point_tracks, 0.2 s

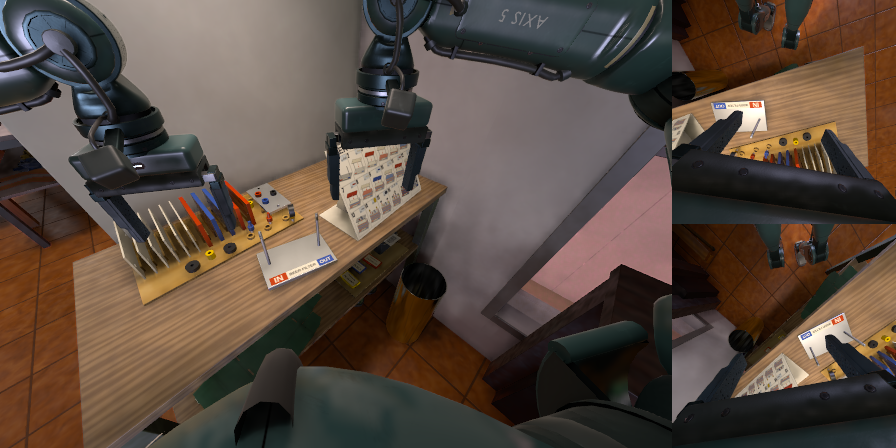R 57 -60 351, 0 74 67, -98 14 -16, 110. L -217 3 325, 0 74 67, -98 14 -16, 110. Base. Camera 503, 0 -74 -67
0: (382.4, 99.8, 0.271)
1: (409.9, 180.2, 0.362)
2: (331.0, 189.8, 0.341)
10: (135.8, 143.6, 0.244)
11: (135.0, 231.5, 0.314)
12: (232.2, 218.5, 0.335)
base: (0.000, 0.000, 0.000)

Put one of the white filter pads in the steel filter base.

0: (382.5, 99.7, 0.270)
1: (410.1, 180.3, 0.361)
2: (330.9, 189.9, 0.340)
10: (134.9, 143.7, 0.243)
11: (134.4, 231.8, 0.313)
12: (231.9, 218.7, 0.334)
base: (0.030, -0.018, 0.000)
